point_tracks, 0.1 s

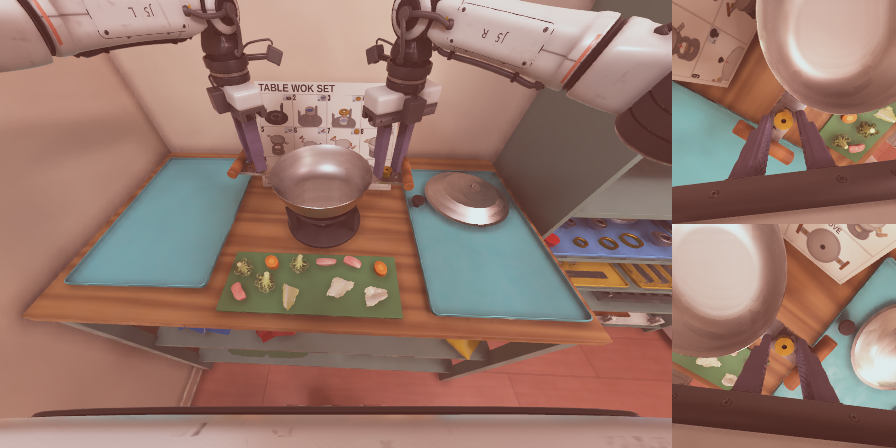R 114 -124 503, 0 64 77, 91 -32 27, 35. L -186 -147 522, -2 65 76, 62 60 -50, 34. Base. Head 0 50. Camera 493, 0 -64 -77
0: (397.7, 113.3, 0.411)
1: (375.5, 170.9, 0.495)
2: (396.1, 164.8, 0.510)
10: (239.2, 106.1, 0.431)
11: (260.4, 165.6, 0.508)
12: (250.1, 154.8, 0.535)
base: (0.000, 0.000, 0.000)
head: (-0.001, 0.873)

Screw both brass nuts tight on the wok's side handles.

0: (397.9, 113.1, 0.411)
1: (376.1, 171.0, 0.494)
2: (395.9, 164.2, 0.511)
10: (239.7, 106.1, 0.431)
11: (261.2, 165.3, 0.509)
12: (249.5, 155.1, 0.535)
